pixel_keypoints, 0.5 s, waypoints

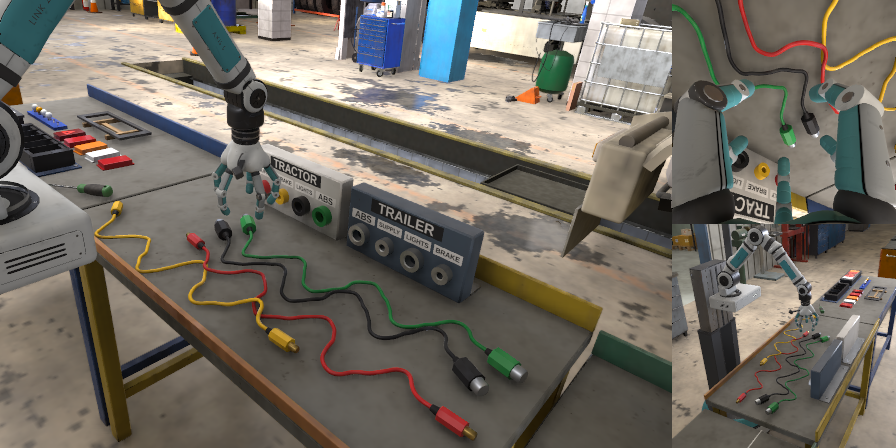R -210 -55 1152, -10 85 52, -58 -48 66, 105, tips 0 -65 147, 55 -18 147, 34 47 147, -34 47 147, -55 -18 147. Base. Camera 1493, 7 -89 -46

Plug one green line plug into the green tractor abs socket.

R415415586422491597409464574t500520498i475508495m485480495r515480495l525508495 B500500500
